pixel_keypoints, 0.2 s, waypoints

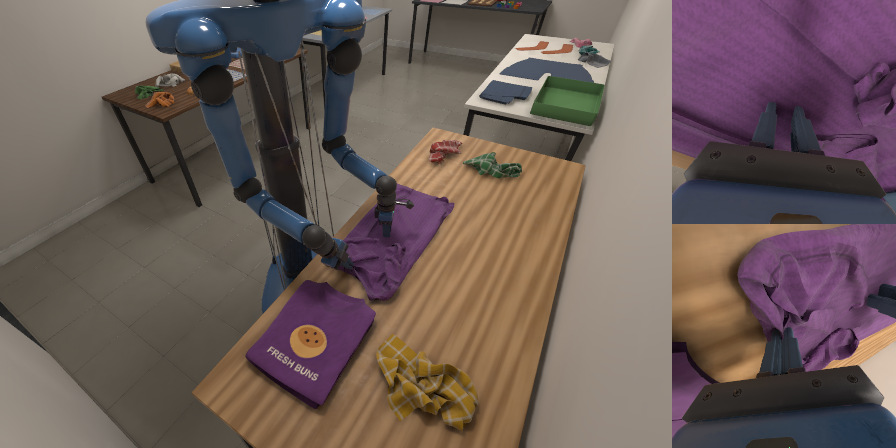R 45 148 1243, 51 48 72, 42 -86 27, 4. L 208 30 1392, 11 76 65, -23 65 -72, 24. Base. Camera 1798, -4 -73 -68

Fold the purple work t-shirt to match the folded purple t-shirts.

R494538500511561502512557499 L549476502549515505550507499 B500500500
